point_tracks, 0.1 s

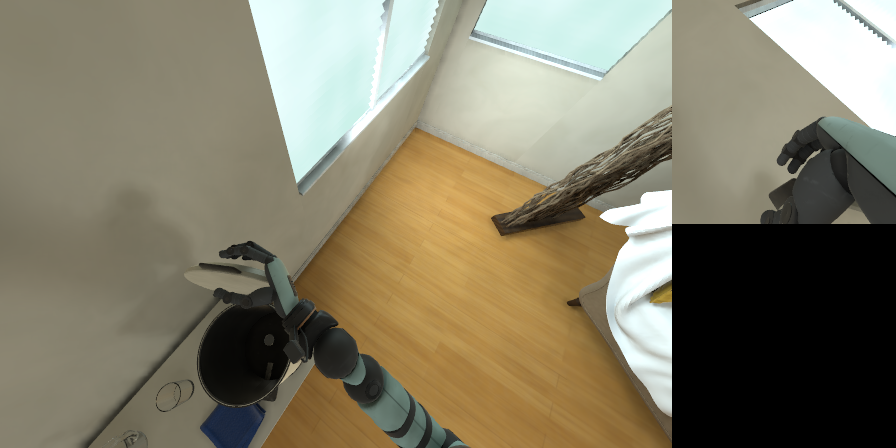R -196 88 398, -100 -9 2, 9 -97 22, 50, tips 15 14 124, 23 79 125, 5 80 126, -14 80 122, -35 80 109. Base. Camera 1839, 0 -44 -90
0: (291.7, 278.7, 0.395)
1: (220.6, 292.9, 0.390)
2: (228.4, 252.6, 0.405)
3: (0.015, 0.014, 0.124)
4: (0.023, 0.079, 0.125)
5: (0.005, 0.080, 0.126)
6: (-0.014, 0.080, 0.122)
7: (-0.035, 0.080, 0.109)
base: (0.000, 0.000, 0.000)

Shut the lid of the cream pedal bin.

0: (295.0, 277.8, 0.408)
1: (223.9, 290.2, 0.395)
2: (234.2, 251.1, 0.418)
6: (-0.014, 0.079, 0.122)
7: (-0.034, 0.080, 0.109)
